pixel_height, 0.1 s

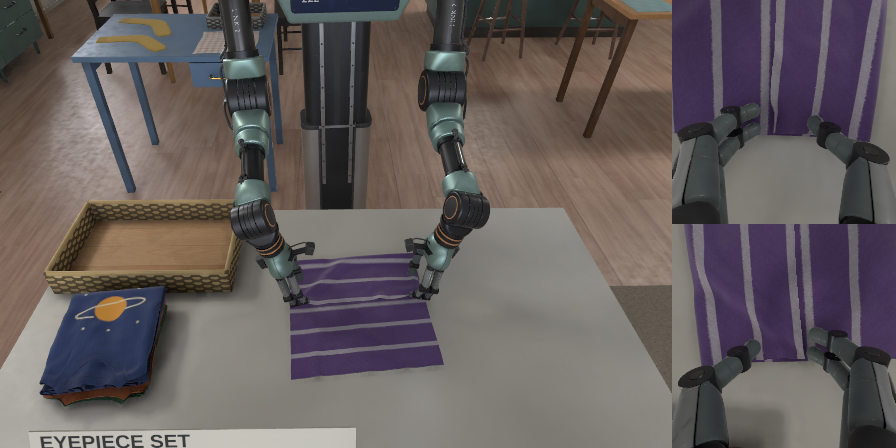R -81 829 726, 33 94 8, 9 6 -99, 50, tips 0 -34 145, 12 34 146, -12 32 147. L 184 830 745, -32 95 3, -9 -7 99, 50, tips 0 34 145, 12 -33 146, -12 -33 146. Base. Camera 872, 0 66 75, 100 0 0

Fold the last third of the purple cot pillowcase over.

R299283059495500502496t500501500i500499500m500499500 L415277058495500497495t500498500i500502500m500502500 B500500500
